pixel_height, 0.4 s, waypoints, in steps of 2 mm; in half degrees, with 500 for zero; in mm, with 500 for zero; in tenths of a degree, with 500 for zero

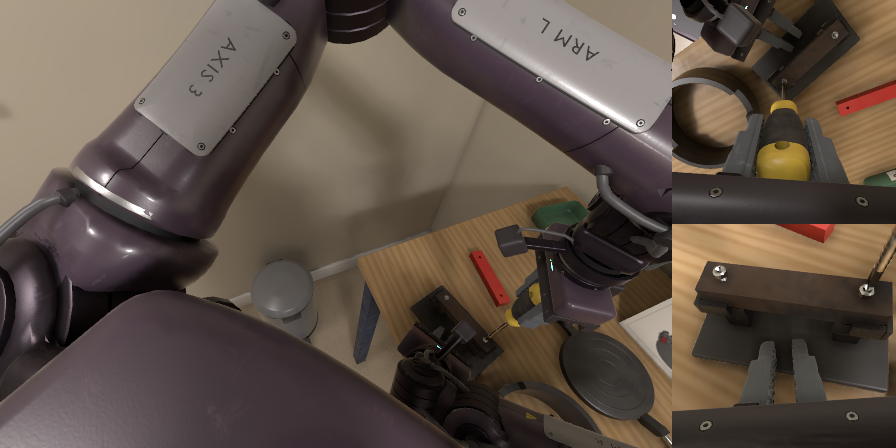R 210 623 185, 48 68 55, 75 0 -66, 13. L 267 420 167, 0 100 0, 26 0 97, 33. Base. Camera 1507, 0 81 59, 100 0 0

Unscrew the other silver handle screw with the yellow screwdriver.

R443338438498500501500 L528304543500602500468 B500500500
